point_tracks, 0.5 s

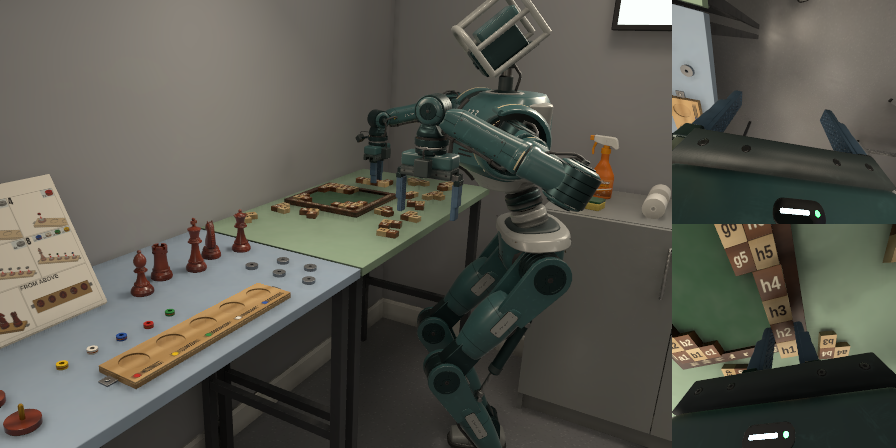R 142 -160 2117, -2 95 31, 54 -25 80, 28. L 191 -30 1266, -2 95 30, 84 18 -51, 110. Base. Camera 1373, 2 -95 -31
0: (376.6, 143.8, 2.080)
1: (371.9, 178.9, 2.098)
2: (378.5, 176.3, 2.137)
10: (429.7, 152.1, 1.230)
11: (455.1, 213.8, 1.233)
12: (398.4, 203.6, 1.299)
base: (0.000, 0.000, 0.000)

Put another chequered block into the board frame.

0: (376.3, 147.2, 2.083)
1: (372.3, 182.0, 2.105)
2: (377.5, 179.9, 2.135)
10: (429.7, 152.2, 1.230)
11: (455.1, 213.8, 1.233)
12: (398.4, 203.6, 1.299)
